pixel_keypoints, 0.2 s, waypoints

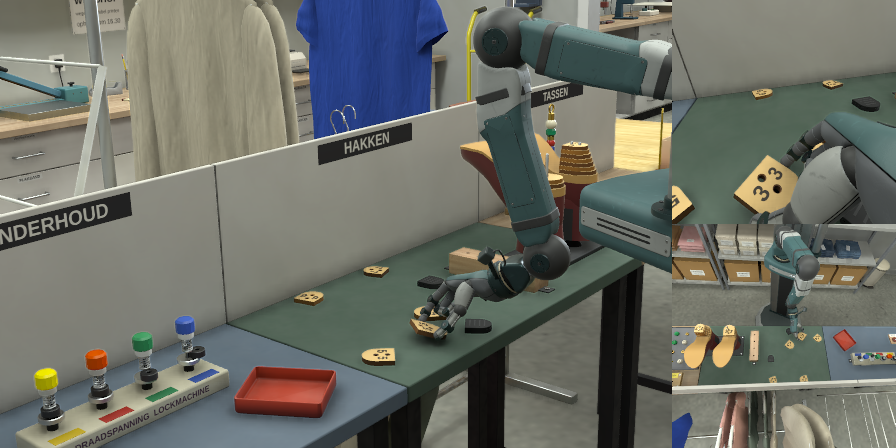R 166 175 1597, -64 77 1, -30 -25 92, 38, tips 15 10 124, 15 82 126, 6 44 69. Base. Camera 1440, -4 -96 -28

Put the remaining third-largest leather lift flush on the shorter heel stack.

R648586500599658494587636503t500491500i500510500m500499504 B500500500
